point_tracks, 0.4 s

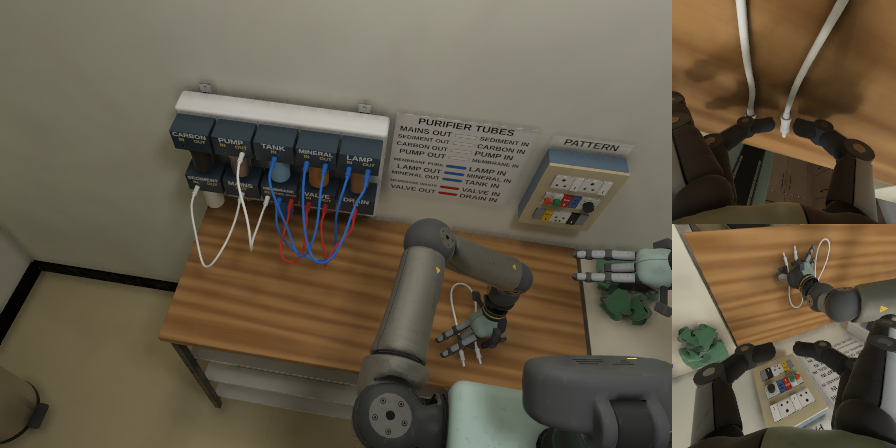R 570 123 1050, -36 34 87, -90 -36 -23, 18, tips 0 -18 129, 23 100 132, 0 17 130, -23 102 129. L 379 332 1369, -9 75 66, 99 -1 16, 18, tips 0 19 129, 23 -103 129, 0 -17 131, -23 -103 129. Base. Camera 1329, 2 -56 -83
0: (665.4, 267.1, 0.946)
1: (618.7, 285.4, 1.054)
2: (604.6, 279.4, 1.046)
3: (0.000, -0.018, 0.129)
4: (0.023, 0.100, 0.132)
5: (0.000, 0.017, 0.130)
6: (-0.023, 0.102, 0.129)
10: (489.0, 318.6, 1.290)
11: (482.5, 346.1, 1.372)
12: (469.2, 346.8, 1.366)
13: (0.000, 0.019, 0.129)
14: (0.023, -0.103, 0.129)
15: (0.000, -0.017, 0.131)
16: (-0.023, -0.103, 0.129)
base: (0.000, 0.000, 0.000)

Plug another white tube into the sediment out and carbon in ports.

0: (665.5, 267.0, 0.945)
1: (618.9, 285.4, 1.054)
2: (604.6, 279.3, 1.045)
4: (0.023, 0.103, 0.128)
6: (-0.023, 0.103, 0.129)
10: (487.4, 321.1, 1.302)
11: (481.2, 348.2, 1.384)
12: (467.8, 348.9, 1.378)
